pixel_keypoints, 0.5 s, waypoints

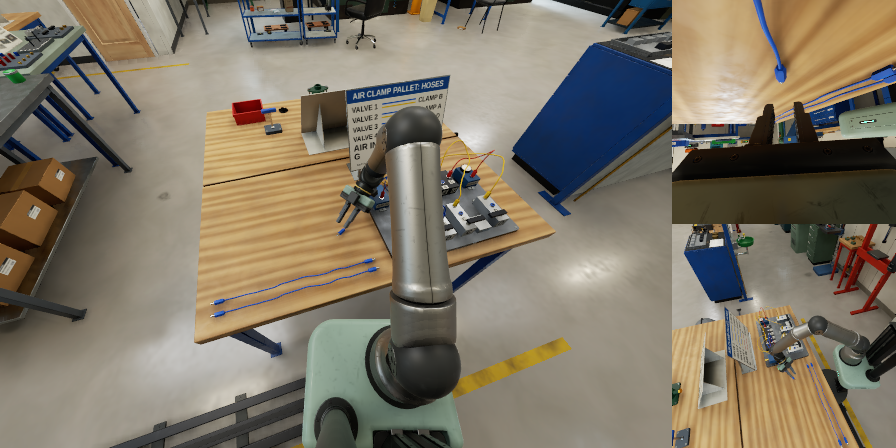R 26 -7 801, -51 83 22, 74 55 -39, 24. Base. Head 0 55. Camera 714, 0 -58 -82

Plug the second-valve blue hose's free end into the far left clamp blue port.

R523467547502503546510513547 B500500500
